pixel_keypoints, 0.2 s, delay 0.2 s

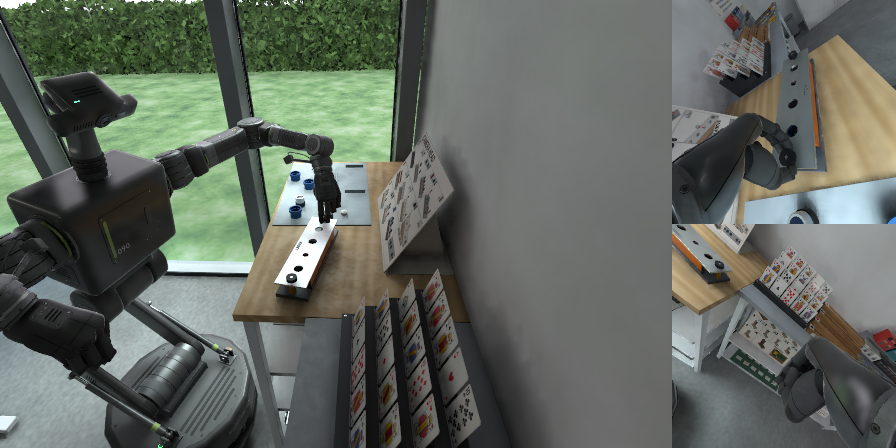R -387 222 567, 2 83 55, 100 -2 -1, 0, tips 21 44 80, 17 48 125, 6 43 74, -10 40 66, -22 39 59. L -41 -24 1102, 2 83 55, -20 -54 82, 23, tips 15 -26 125, 24 -64 126, 6 -65 125, -10 -40 66, -22 -40 59. Base. Camera 654, -3 -83 -55

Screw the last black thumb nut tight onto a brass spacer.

R232624500259700500271700500t500500500i500500500m500500500r500500500l500500500 L485437500486484494485491507t504466485i498515493m500513493r500500495l501500497 B500500500
